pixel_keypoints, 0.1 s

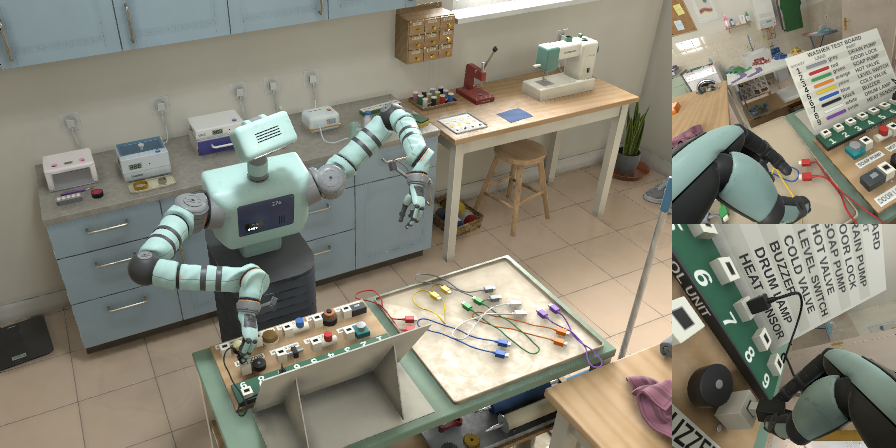R -246 350 1752, -34 89 30, 27 40 -88, 3, tips 10 27 104, 13 49 106, 6 38 55. L 203 -6 1955, -43 84 31, -41 -49 77, 15, tips 12 -20 104, 13 -59 105, 6 -36 62. Base. Camera 1320, -2 -84 -55

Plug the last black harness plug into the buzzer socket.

R426639505408694500409698504t503509498i502489496m500500500 L586443500563490502571501498t500500500i500500500m500500499 B500500500
